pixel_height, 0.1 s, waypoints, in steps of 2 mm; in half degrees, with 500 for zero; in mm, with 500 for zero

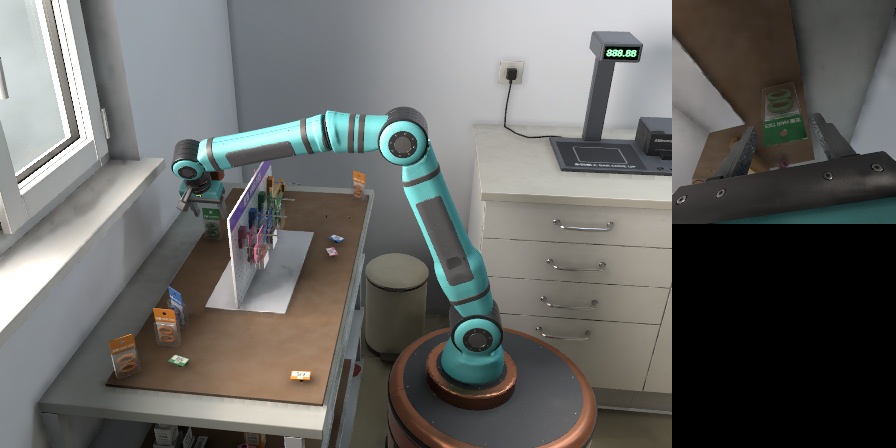R -368 858 1663, 8 90 42, -98 0 18, 70. Camera 1768, -1 48 88, 100 1 0

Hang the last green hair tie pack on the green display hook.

R210211456499499500477
